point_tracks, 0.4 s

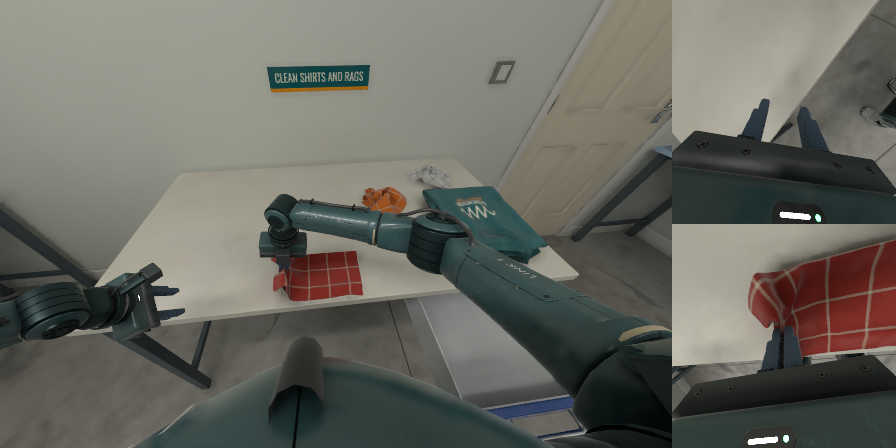R -145 116 623, -16 67 72, 98 2 20, 4. L -371 179 514, 13 28 95, 48 82 -30, 40. Base. Head -7 43. Camera 1380, 0 -73 -68
0: (282.7, 237.6, 0.537)
1: (278.6, 264.6, 0.621)
2: (287.3, 264.5, 0.626)
10: (118.7, 304.7, 0.400)
11: (176.9, 313.5, 0.505)
12: (170.0, 289.1, 0.523)
base: (0.000, 0.000, 0.000)
head: (-0.120, 0.749)

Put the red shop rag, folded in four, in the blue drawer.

0: (307.6, 231.0, 0.534)
1: (292.9, 258.3, 0.611)
2: (300.1, 259.1, 0.617)
10: (118.7, 304.8, 0.400)
11: (176.9, 313.6, 0.505)
12: (170.0, 289.2, 0.523)
head: (-0.122, 0.750)
